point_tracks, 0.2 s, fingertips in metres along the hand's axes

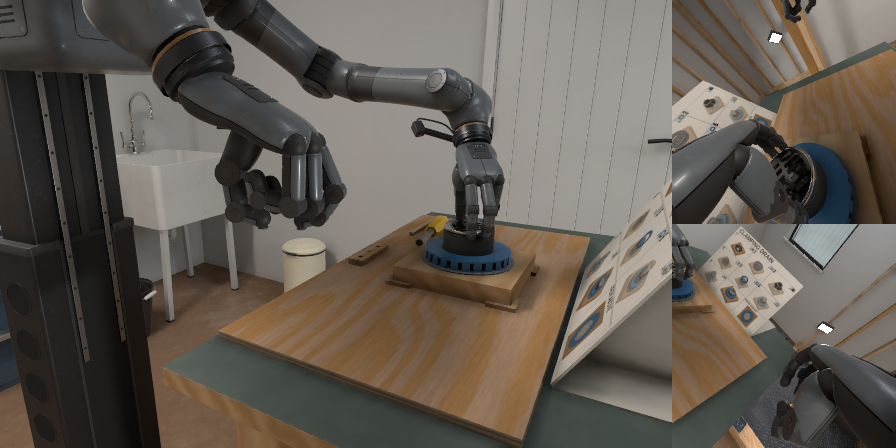R -48 6 405, 1 96 27, 96 6 -26, 9, tips 17 29 107, 25 64 109, 6 44 75, -13 40 67. L 225 -1 782, 1 97 25, -4 -25 97, 77, tips 16 1 124, 28 -92 124, 6 -92 125, -14 -43 56. Base. Camera 319, 0 -96 -27
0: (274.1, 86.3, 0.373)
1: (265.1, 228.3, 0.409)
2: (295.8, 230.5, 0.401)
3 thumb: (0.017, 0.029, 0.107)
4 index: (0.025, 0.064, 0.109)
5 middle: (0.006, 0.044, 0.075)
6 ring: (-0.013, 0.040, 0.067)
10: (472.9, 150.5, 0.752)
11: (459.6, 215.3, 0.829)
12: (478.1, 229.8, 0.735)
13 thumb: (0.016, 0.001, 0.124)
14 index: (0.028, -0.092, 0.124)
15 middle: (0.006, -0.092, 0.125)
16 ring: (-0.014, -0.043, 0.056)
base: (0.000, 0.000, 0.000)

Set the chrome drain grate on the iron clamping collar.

0: (274.5, 86.3, 0.373)
1: (265.3, 228.2, 0.409)
2: (296.1, 230.4, 0.402)
4 index: (0.026, 0.064, 0.109)
10: (473.1, 149.8, 0.751)
11: (472.2, 216.3, 0.817)
12: (463.6, 227.3, 0.745)
13 thumb: (0.019, -0.034, 0.122)
14 index: (0.027, -0.073, 0.124)
15 middle: (0.006, -0.074, 0.123)
16 ring: (-0.013, -0.043, 0.057)
base: (0.000, 0.000, 0.001)
